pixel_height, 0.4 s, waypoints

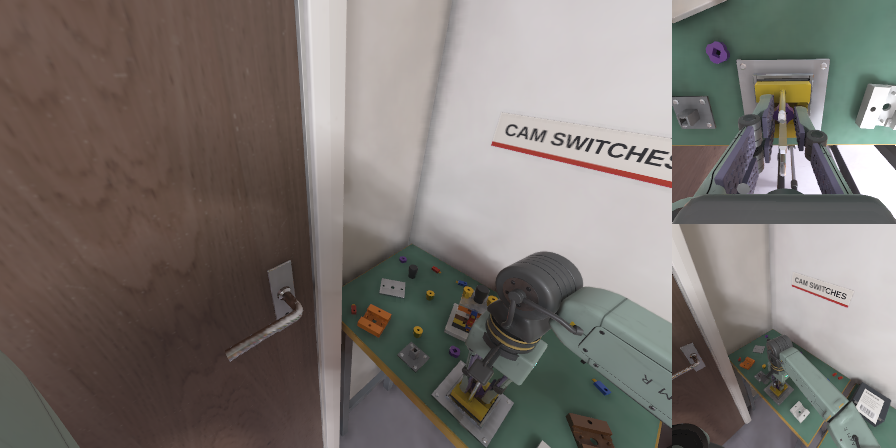R 250 494 244, 0 100 0, 63 0 -78, 20. Base. Camera 548, 0 55 84, 100 0 0

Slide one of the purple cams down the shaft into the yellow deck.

R479385053500499500510 B499499500
